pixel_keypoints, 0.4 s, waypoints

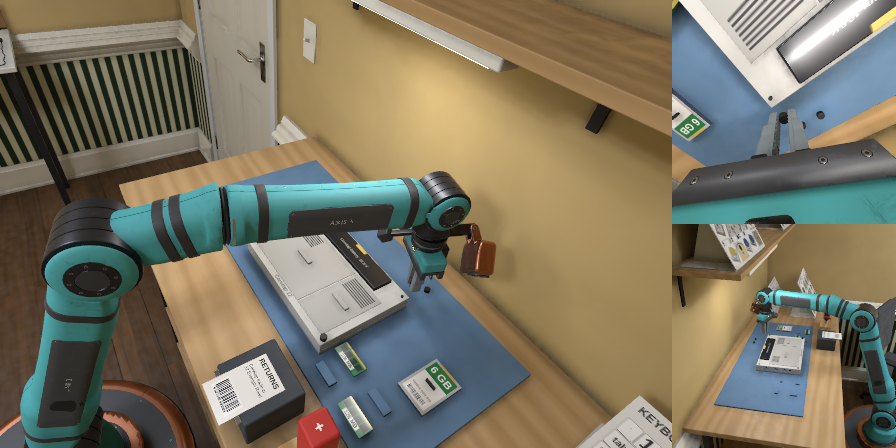R 166 124 879, -8 74 67, -18 -67 72, 13. Base. Camera 743, 8 -74 -67

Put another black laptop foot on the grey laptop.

R580534479569600483566585479
